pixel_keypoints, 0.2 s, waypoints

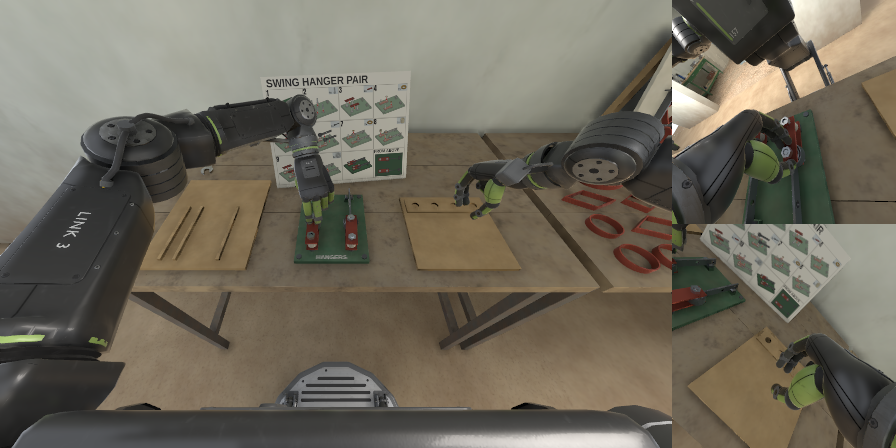R 285 -36 479, 1 65 76, -25 -74 63, 24, tips 15 27 124, 24 66 125, 6 66 125, -10 40 66, -21 39 59. L -62 -25 556, 1 67 74, -31 -70 64, 23, tips 15 -28 125, 24 -65 125, 6 -66 125, -10 -39 64, -21 -40 58. Base. Head 0 50. Camera 464, 0 -64 -77

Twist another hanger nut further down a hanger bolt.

R662401500637483504626465496t500500500i500500500m501500500r500500500l500500499 L468424495470479488478489505t500500500i500500500m500500500r500500502l500500501 B500500500
